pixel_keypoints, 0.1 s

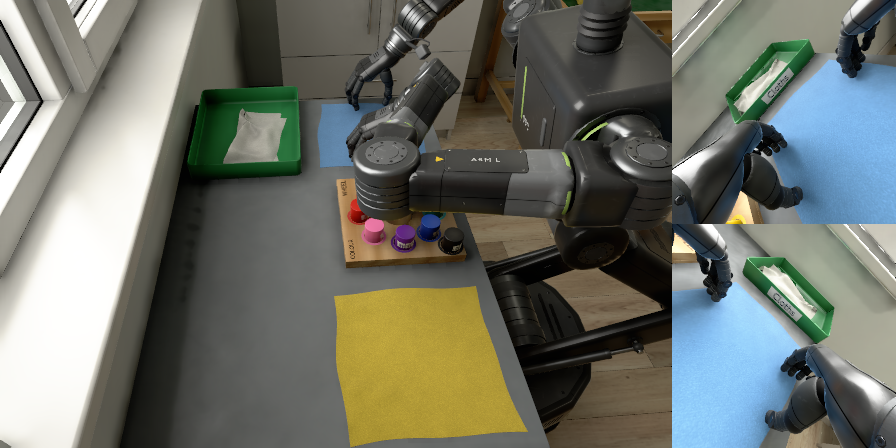R 88 -308 1187, 0 68 73, -98 16 -14, 61, tips 15 9 125, 21 85 126, 4 85 125, -13 86 122, -27 85 110. L 89 -158 1049, 0 68 73, 98 15 -14, 62, tips 15 -8 125, 21 -85 125, 4 -85 125, -12 -86 122, -28 -88 109. Base. Camera 687, 0 -67 -74

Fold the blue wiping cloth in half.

R536252499550315499516321499t500500500i500500500m500500500r500500500l499504499 L542325500557397500519390500t500500500i500500500m500500500r500500500l500500500 B500500500
